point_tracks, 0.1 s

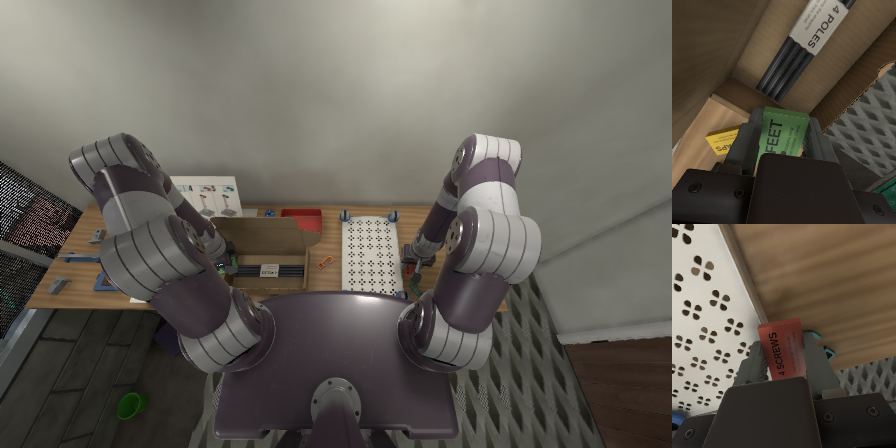R 260 147 851, 2 50 87, 99 12 -9, 39. L -355 134 818, 0 50 86, 41 79 -46, 44. Base. Head 0 60. Camera 903, 0 -50 -87
0: (418.9, 251.4, 0.747)
1: (400.7, 263.8, 0.854)
2: (417.8, 266.1, 0.849)
10: (214.4, 248.0, 0.714)
11: (231.6, 271.2, 0.803)
12: (227.7, 254.8, 0.833)
base: (0.000, 0.000, 0.000)
head: (0.001, 1.048)

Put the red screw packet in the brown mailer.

0: (401.1, 251.0, 0.744)
1: (390.2, 264.3, 0.849)
2: (396.0, 265.0, 0.848)
10: (224.5, 246.4, 0.724)
11: (238.2, 268.6, 0.815)
12: (238.6, 253.9, 0.841)
